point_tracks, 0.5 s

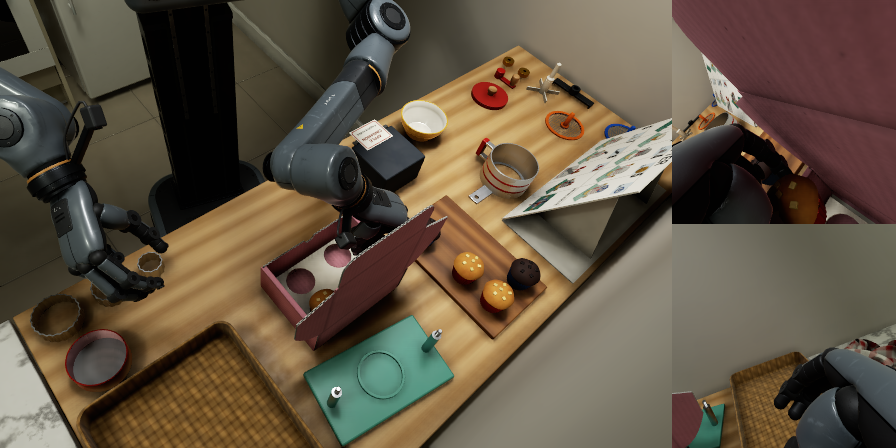R -239 52 633, 61 44 66, 1 83 -56, 40, tips 17 19 124, 26 75 125, 6 75 125, -13 40 67. L 70 36 827, -12 58 81, -95 18 -26, 31, tips 17 -13 124, 26 -78 125, 6 -44 69, -13 -41 62. Base. Camera 819, 13 -55 -82
0: (61.6, 222.5, 0.554)
1: (156.3, 243.2, 0.650)
2: (147.0, 283.6, 0.616)
3: (0.017, 0.019, 0.124)
4: (0.026, 0.075, 0.125)
5: (0.006, 0.075, 0.125)
6: (-0.013, 0.040, 0.067)
10: (390.6, 201.0, 0.730)
11: (361.9, 246.9, 0.820)
12: (389.8, 241.3, 0.833)
13: (0.017, -0.013, 0.124)
14: (0.026, -0.078, 0.125)
15: (0.006, -0.044, 0.069)
16: (-0.013, -0.041, 0.062)
base: (0.000, 0.000, 0.000)

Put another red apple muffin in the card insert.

0: (61.8, 222.1, 0.554)
1: (156.5, 243.0, 0.650)
2: (147.3, 283.1, 0.616)
5: (0.006, 0.076, 0.125)
6: (-0.013, 0.040, 0.068)
10: (383.6, 206.4, 0.724)
11: (359.5, 251.6, 0.816)
12: (379.6, 247.5, 0.825)
13: (0.017, -0.017, 0.124)
14: (0.026, -0.075, 0.125)
15: (0.006, -0.044, 0.070)
16: (-0.013, -0.041, 0.061)
